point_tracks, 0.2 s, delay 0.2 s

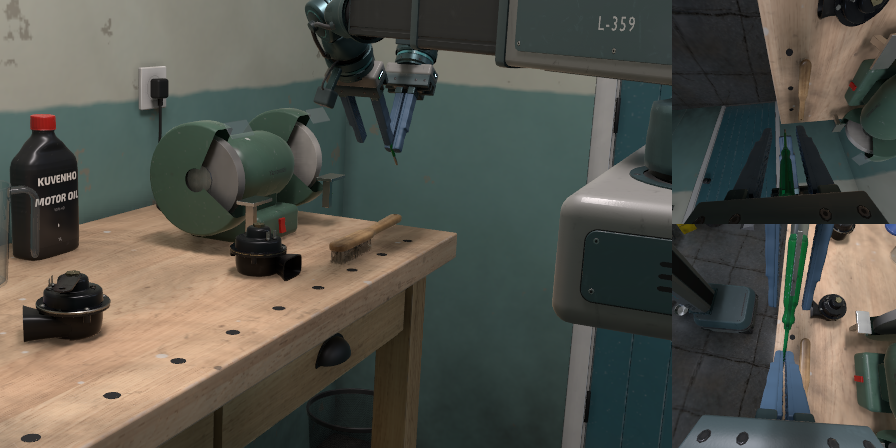R 95 -130 1567, -24 94 -25, -90 -12 42, 2. L 59 -137 1491, 25 64 72, -90 -13 42, 34. Camera 1289, 4 -98 -22
0: (409.6, 76.7, 1.598)
1: (399.7, 143.6, 1.563)
2: (386.9, 142.4, 1.572)
10: (354.9, 75.8, 1.404)
11: (357.2, 132.7, 1.503)
12: (389.3, 135.9, 1.480)

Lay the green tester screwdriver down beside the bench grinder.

0: (399.0, 79.6, 1.613)
1: (391.4, 148.8, 1.591)
2: (379.9, 147.7, 1.599)
10: (348.7, 76.9, 1.385)
11: (351.4, 134.7, 1.483)
12: (383.8, 137.9, 1.460)
